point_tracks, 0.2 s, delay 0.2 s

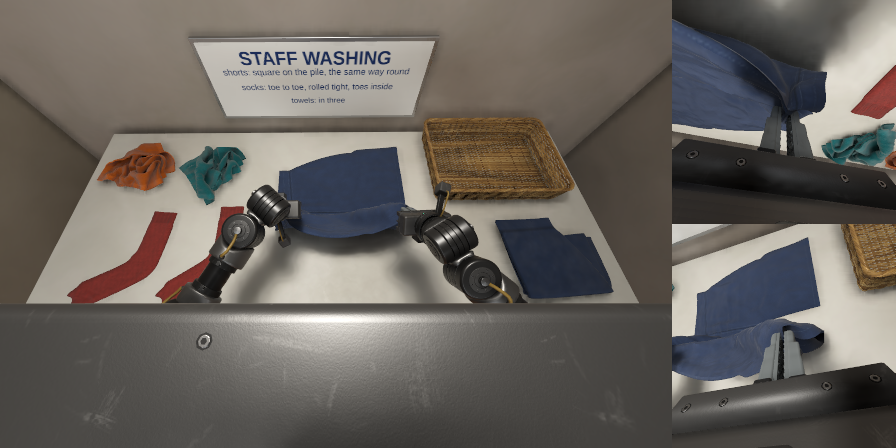R 187 -33 683, -13 -30 95, 99 -5 12, 4. L -150 -35 785, 0 2 100, -100 1 0, 9. Base. Head 0 63. Camera 821, 0 -45 -89
0: (426.7, 224.4, 0.570)
1: (401.2, 210.9, 0.682)
2: (409.8, 210.5, 0.685)
10: (276.9, 208.4, 0.665)
11: (280.9, 211.6, 0.785)
12: (290.3, 211.5, 0.785)
base: (0.000, 0.000, 0.000)
head: (0.000, 1.099)

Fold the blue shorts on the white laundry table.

0: (427.0, 224.3, 0.570)
1: (402.0, 210.8, 0.682)
2: (409.3, 210.4, 0.685)
10: (277.0, 208.4, 0.665)
11: (281.6, 211.6, 0.784)
12: (289.7, 211.5, 0.785)
base: (0.021, 0.000, 0.000)
head: (-0.002, 1.098)
